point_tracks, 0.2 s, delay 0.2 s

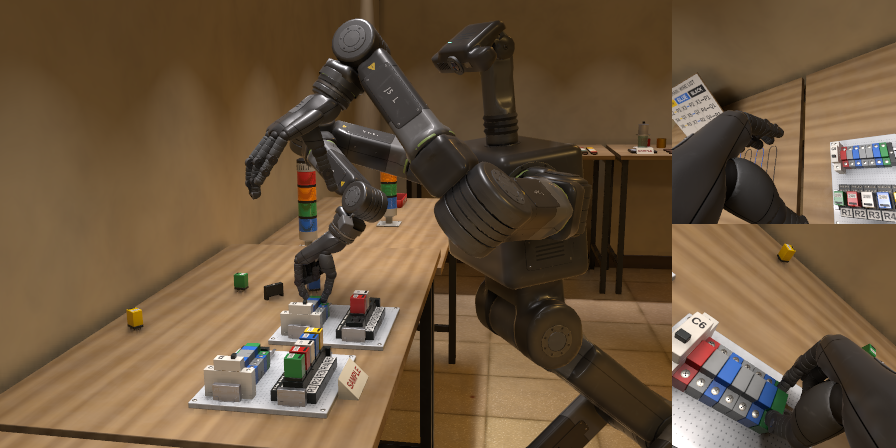R -45 148 1516, 2 98 18, -98 -2 21, 11, tips 15 27 124, 15 61 125, 7 45 62, -10 43 56, -22 42 51. L -63 -56 1103, 2 98 20, 97 -7 24, 96, tips 15 12 123, 21 -106 124, 4 -106 125, -13 -107 122, -28 -104 102. Base. Camera 502, -3 -98 -20
0: (311.8, 238.0, 1.494)
1: (320.3, 295.8, 1.513)
2: (305.7, 295.1, 1.519)
3: (0.015, 0.027, 0.124)
4: (0.015, 0.061, 0.125)
5: (0.007, 0.045, 0.062)
6: (-0.010, 0.043, 0.056)
7: (-0.022, 0.042, 0.051)
10: (289.6, 103.6, 1.078)
11: (330.4, 182.9, 1.116)
12: (253.8, 187.7, 1.089)
13: (0.015, 0.012, 0.123)
14: (0.021, -0.106, 0.124)
15: (0.004, -0.106, 0.125)
16: (-0.013, -0.107, 0.122)
17: (-0.028, -0.104, 0.102)
base: (0.000, 0.000, 0.000)

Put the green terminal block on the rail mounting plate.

0: (311.0, 236.1, 1.493)
1: (317.9, 293.7, 1.513)
2: (308.4, 293.4, 1.517)
3: (0.017, 0.042, 0.120)
4: (0.018, 0.047, 0.121)
5: (0.006, 0.045, 0.062)
6: (-0.011, 0.043, 0.055)
7: (-0.021, 0.041, 0.051)
10: (287.8, 103.9, 1.078)
11: (328.6, 183.2, 1.116)
12: (252.0, 188.0, 1.089)
